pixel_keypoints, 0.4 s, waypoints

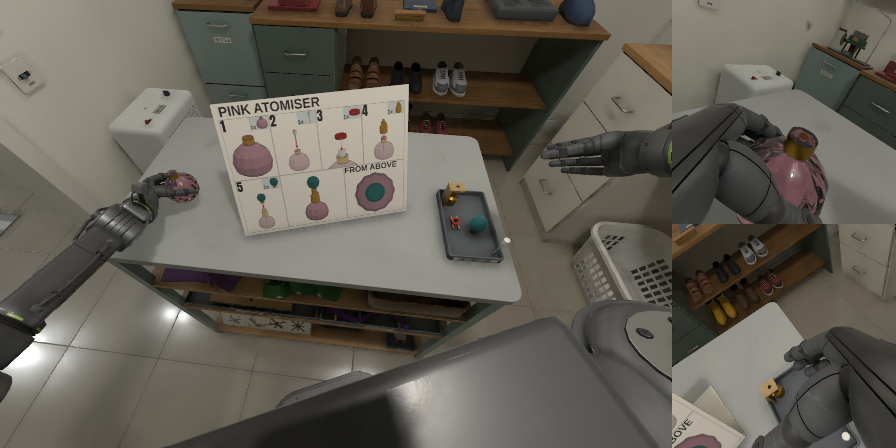R 352 -117 436, -74 -2 68, 66 -26 71, 81, tips 13 -10 103, 18 89 104, 3 90 105, -11 90 102, -24 88 86. L -391 -102 678, 56 -29 77, 77 52 -37, 67, tips 13 1 105, 17 -77 105, 3 -81 105, -11 -79 102, -23 -76 91. Base. Camera 568, 0 -57 -82

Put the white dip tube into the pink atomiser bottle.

R828371499710396499716389499 L304495411372490417357464417t501476500i500514500m501509500r500505500l500500500 B500500500
